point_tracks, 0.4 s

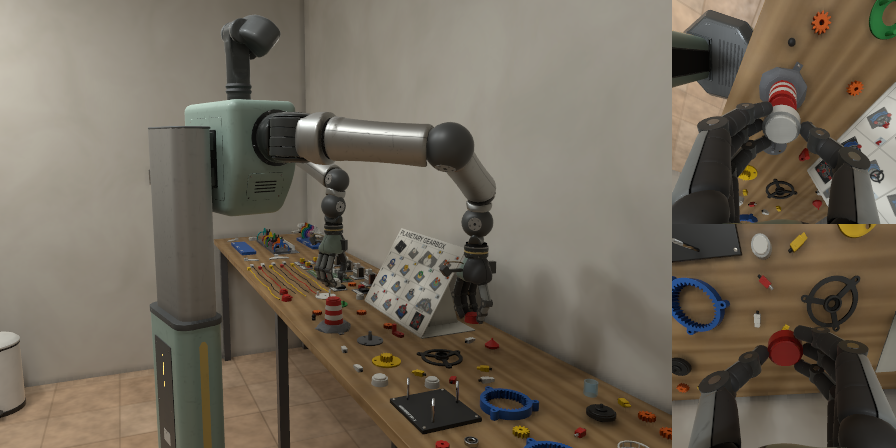R 349 226 1415, 0 99 15, -35 -14 92, 37, tips 0 -27 145, 23 20 146, 0 28 147, -23 19 146. L -6 174 1763, 1 99 15, 68 -11 72, 40, tips 0 27 145, 23 -22 145, 0 -31 147, -23 -21 146. Base. Camera 602, -1 -99 -15
0: (474.6, 266.1, 1.398)
1: (479.5, 315.7, 1.389)
2: (466.4, 309.2, 1.442)
3: (0.000, -0.027, 0.145)
4: (0.023, 0.020, 0.146)
5: (0.000, 0.028, 0.147)
6: (-0.023, 0.019, 0.146)
10: (332.8, 240.8, 1.746)
11: (339.6, 276.6, 1.785)
12: (326.5, 280.0, 1.742)
13: (0.000, 0.027, 0.145)
14: (0.023, -0.022, 0.145)
15: (0.000, -0.031, 0.147)
16: (-0.023, -0.021, 0.146)
base: (0.000, 0.000, 0.000)

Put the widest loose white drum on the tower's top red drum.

0: (474.8, 266.2, 1.397)
1: (477.9, 315.0, 1.396)
2: (468.1, 310.2, 1.435)
3: (0.000, -0.020, 0.144)
4: (0.023, 0.020, 0.145)
5: (0.000, 0.017, 0.144)
6: (-0.023, 0.018, 0.146)
10: (332.7, 252.6, 1.752)
11: (337.9, 288.4, 1.786)
12: (328.1, 291.3, 1.754)
13: (0.000, 0.015, 0.142)
14: (0.023, -0.020, 0.145)
15: (0.000, -0.016, 0.144)
16: (-0.023, -0.018, 0.146)
